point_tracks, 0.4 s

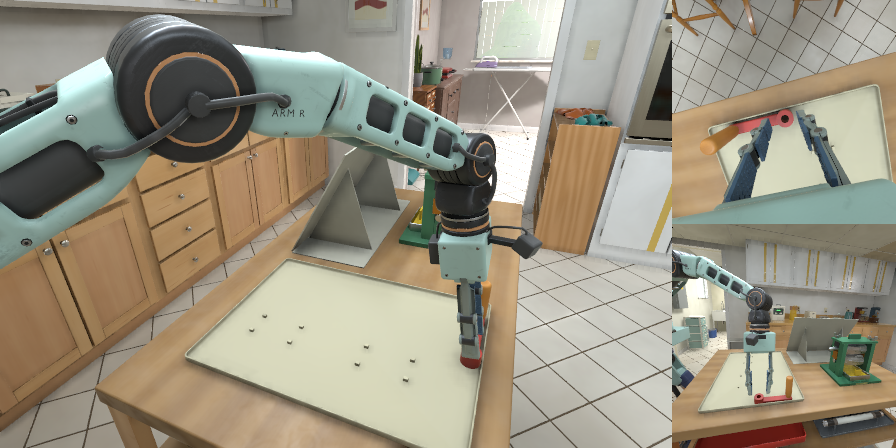R 214 171 603, 18 91 36, -41 41 -82, 46. Base. Camera 487, -3 -90 -44
0: (466.9, 264.9, 0.560)
1: (474.0, 319.2, 0.630)
2: (468.8, 346.0, 0.576)
base: (0.000, 0.000, 0.000)

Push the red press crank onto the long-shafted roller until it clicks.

0: (465.5, 278.0, 0.569)
1: (472.8, 329.9, 0.640)
2: (467.5, 357.3, 0.586)
